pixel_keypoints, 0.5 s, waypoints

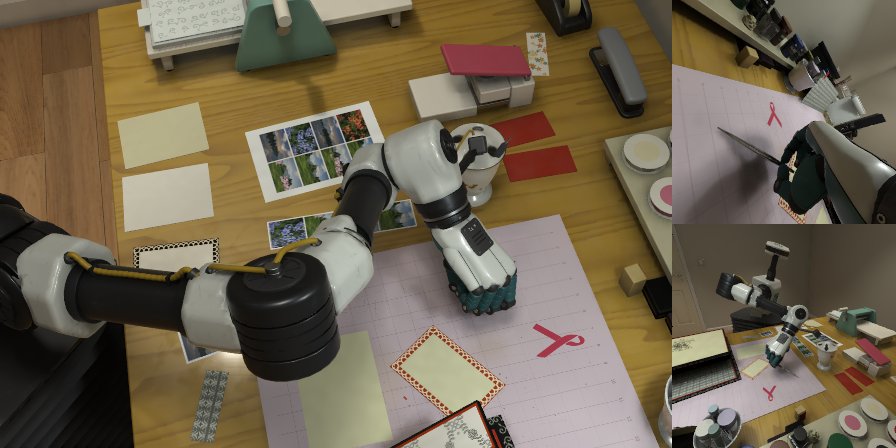R 180 106 1149, -7 76 65, 76 46 -46, 0, tips 18 37 106, 19 53 107, 6 44 67, -10 42 59, -22 40 54. Camera 1055, -6 -55 -83

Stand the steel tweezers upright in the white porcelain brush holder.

R651477503639609472659611474t500502499i500497498m500500500r500499501l501500500
